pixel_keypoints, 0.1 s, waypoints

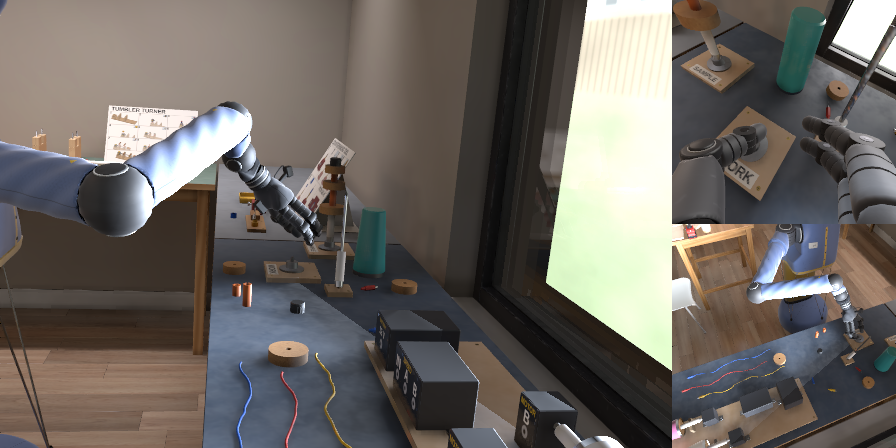R -80 21 1702, 53 67 52, 61 12 -78, 45, tips 0 -34 177, 15 33 178, -15 33 178. Base. Camera 529, 7 -97 -22

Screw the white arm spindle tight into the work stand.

R448470480472526469484527459t500496500i500504500m500503500 B500500500
